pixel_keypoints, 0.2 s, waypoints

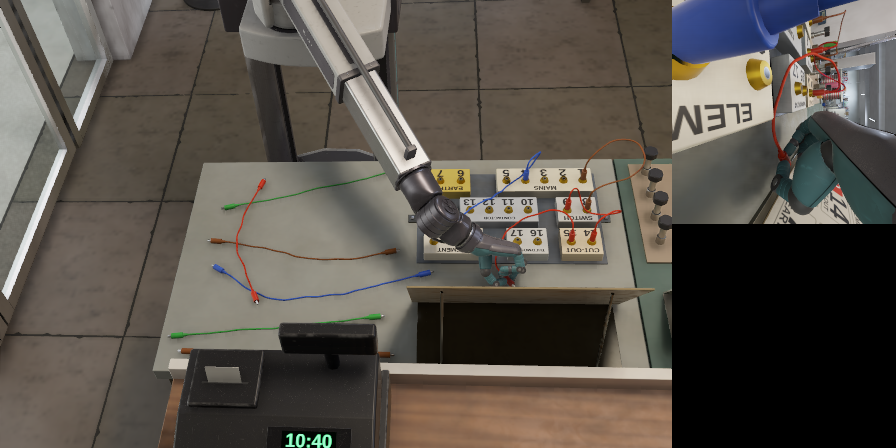R 369 130 1787, 32 93 20, 92 -36 18, 0, tips 17 37 103, 19 58 102, 7 34 82, -9 31 75, -17 31 66. Base. Camera 1484, -9 -64 -76

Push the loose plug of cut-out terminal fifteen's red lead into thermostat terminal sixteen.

R657498488669577492677572491t501506498i501496499m500498496r500499497l501499496 B500500500
